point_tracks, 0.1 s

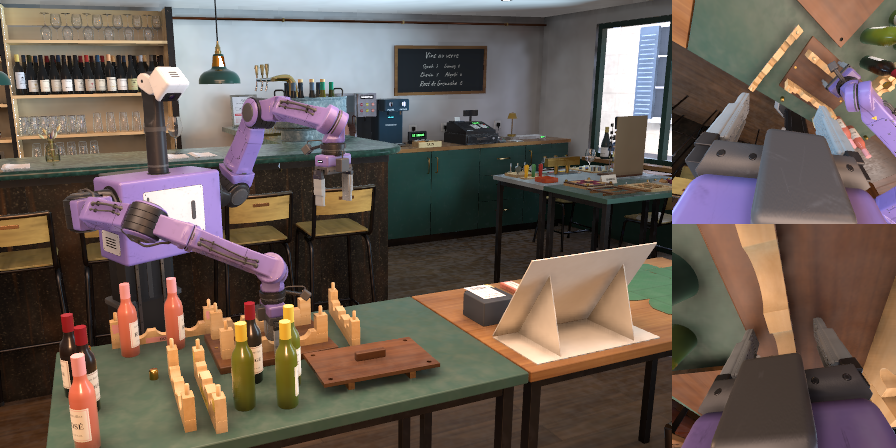R -162 321 1649, 3 98 22, -37 -20 91, 80. L -6 -70 1703, 2 98 22, -70 17 -69, 94. Base. Camera 1507, -2 -98 -22
0: (272.0, 300.7, 1.622)
1: (279.5, 350.6, 1.603)
2: (269.1, 336.6, 1.694)
10: (332.0, 154.0, 1.676)
11: (317.9, 200.6, 1.663)
12: (347.1, 194.7, 1.742)
base: (0.000, 0.000, 0.000)

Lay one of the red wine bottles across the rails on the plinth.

0: (271.9, 299.0, 1.621)
1: (279.5, 348.8, 1.602)
2: (269.1, 334.9, 1.693)
10: (331.9, 154.0, 1.676)
11: (317.8, 200.6, 1.663)
12: (347.1, 194.8, 1.742)
